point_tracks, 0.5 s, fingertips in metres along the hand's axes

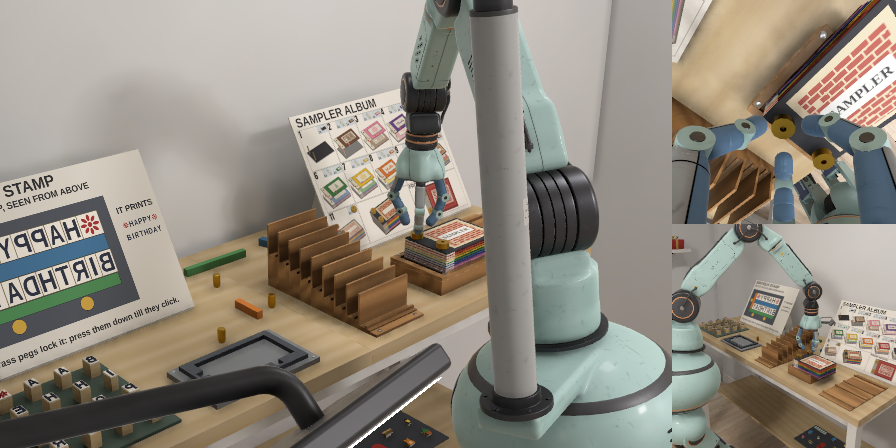R 156 -5 1898, -1 93 38, 84 21 -50, 36, tips 0 -26 146, 23 13 147, -23 13 147. Base. Camera 821, 1 -93 -38
0: (419.6, 160.1, 1.853)
1: (404.2, 217.2, 1.912)
2: (430.2, 223.3, 1.884)
3 thumb: (0.000, -0.026, 0.146)
4 index: (0.023, 0.013, 0.147)
5 middle: (-0.023, 0.013, 0.147)
base: (0.000, 0.000, 0.000)

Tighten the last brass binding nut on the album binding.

0: (419.0, 170.8, 1.860)
1: (403.6, 227.4, 1.919)
2: (429.6, 233.7, 1.891)
